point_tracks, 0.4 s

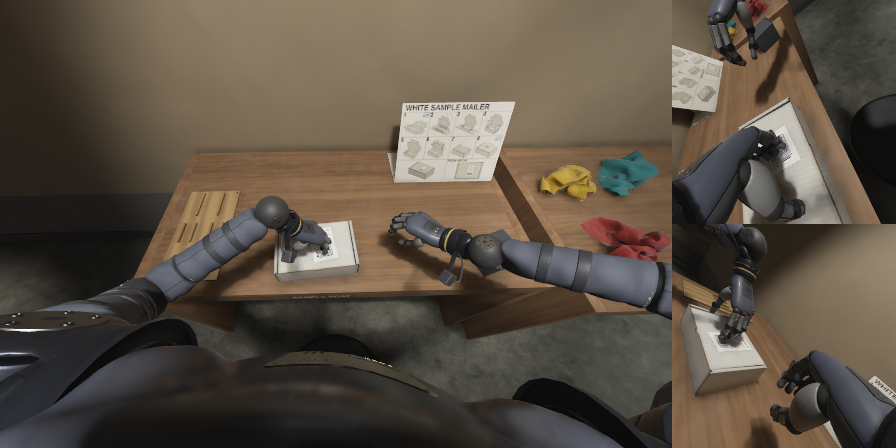R 179 37 647, -31 25 92, -66 -75 -1, 23, tips 15 28 125, 21 66 125, 4 66 125, -12 66 121, -28 68 110. L -82 88 676, -22 58 78, -93 11 -35, 76, tips 15 -4 125, 22 -96 125, 4 -94 126, -13 -91 122, -28 -93 108. Base. Head 8 57. Camera 720, 0 -54 -84
0: (425.0, 225.8, 0.537)
1: (401.8, 241.4, 0.648)
2: (392.1, 230.2, 0.647)
3: (0.015, 0.028, 0.125)
4: (0.021, 0.066, 0.125)
5: (0.004, 0.066, 0.125)
6: (-0.012, 0.066, 0.121)
7: (-0.028, 0.068, 0.110)
10: (313.6, 229.9, 0.582)
11: (291.8, 254.6, 0.659)
12: (322.7, 249.6, 0.693)
13: (0.015, -0.004, 0.125)
14: (0.022, -0.096, 0.125)
15: (0.004, -0.094, 0.126)
16: (-0.013, -0.091, 0.122)
17: (-0.028, -0.093, 0.108)
base: (0.000, 0.000, 0.000)
head: (0.141, 1.001)

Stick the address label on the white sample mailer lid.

0: (425.0, 225.7, 0.537)
1: (409.7, 250.5, 0.648)
2: (384.1, 220.9, 0.647)
3: (0.015, -0.009, 0.124)
4: (0.021, 0.104, 0.125)
5: (0.004, 0.102, 0.126)
6: (-0.012, 0.101, 0.122)
7: (-0.028, 0.101, 0.104)
10: (276.6, 222.0, 0.539)
11: (258.6, 253.0, 0.615)
12: (299.0, 240.7, 0.656)
13: (0.015, 0.012, 0.123)
14: (0.021, -0.107, 0.124)
15: (0.004, -0.107, 0.125)
16: (-0.013, -0.106, 0.122)
17: (-0.028, -0.104, 0.102)
